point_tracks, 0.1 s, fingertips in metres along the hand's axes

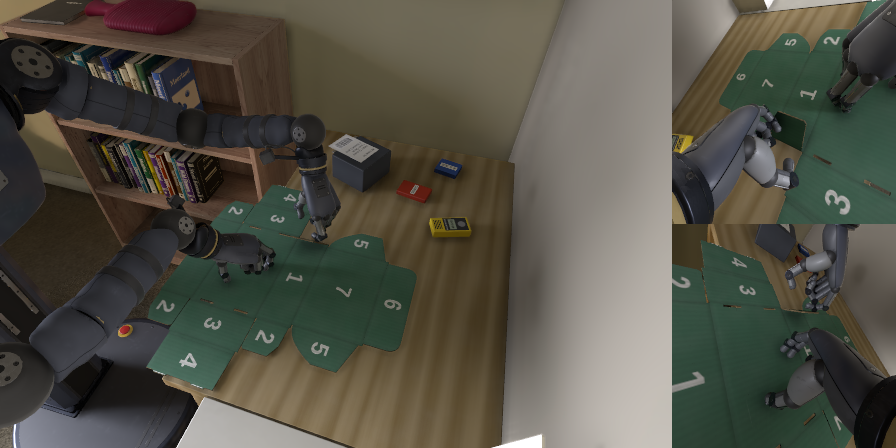R -194 99 899, 1 69 72, 89 -33 31, 69, tips 15 3 124, 24 88 125, 6 86 125, -10 40 66, -22 39 60. L -66 10 954, -26 61 75, -52 -74 43, 29, tips 16 -16 107, 16 -77 108, 6 -44 74, -10 -40 66, -22 -39 60. Base. Camera 1505, -1 -70 -71
0: (235.7, 231.5, 0.812)
1: (225.8, 276.5, 0.886)
2: (265.1, 261.4, 0.913)
3 thumb: (0.015, 0.003, 0.124)
4 index: (0.024, 0.088, 0.125)
5 middle: (0.006, 0.086, 0.125)
6 ring: (-0.010, 0.040, 0.066)
7 little: (-0.022, 0.039, 0.060)
10: (318.1, 192.5, 0.864)
11: (301.0, 219.3, 0.964)
12: (311.5, 235.4, 0.943)
13 thumb: (0.016, -0.016, 0.107)
14 index: (0.016, -0.077, 0.108)
15 middle: (0.006, -0.044, 0.074)
16 ring: (-0.010, -0.040, 0.066)
17 little: (-0.022, -0.039, 0.060)
base: (0.000, 0.000, 0.000)

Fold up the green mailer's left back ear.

0: (236.8, 235.7, 0.819)
1: (227.6, 279.7, 0.892)
2: (265.0, 265.3, 0.919)
3 thumb: (0.014, 0.011, 0.124)
5 middle: (0.007, 0.094, 0.126)
7 little: (-0.021, 0.040, 0.060)
10: (312.1, 203.9, 0.866)
11: (302.1, 229.2, 0.972)
12: (310.8, 245.7, 0.947)
14 index: (0.016, -0.078, 0.108)
16 ring: (-0.010, -0.041, 0.066)
17 little: (-0.021, -0.039, 0.060)
